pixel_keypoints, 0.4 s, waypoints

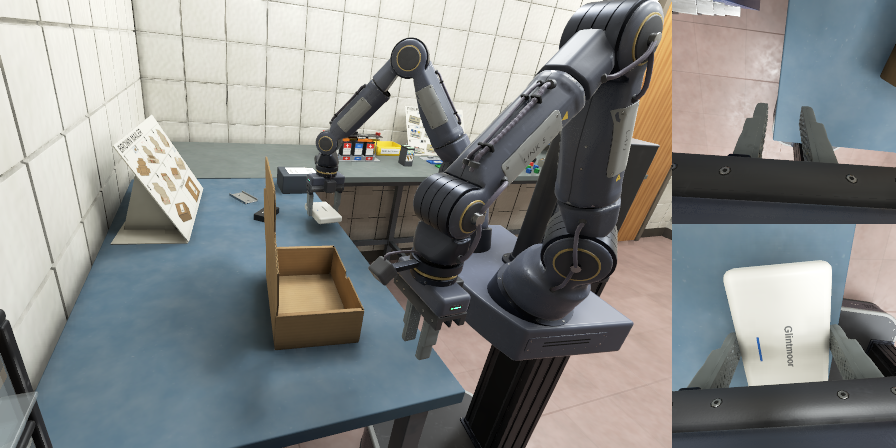R -42 -43 1180, -10 90 42, 90 -10 42, 80. L 122 177 555, -9 90 43, -35 -43 83, 29. Base. Camera 516, 10 -90 -42

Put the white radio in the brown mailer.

R490407367477474359497464387 L595575499571658499588692499 B500500500
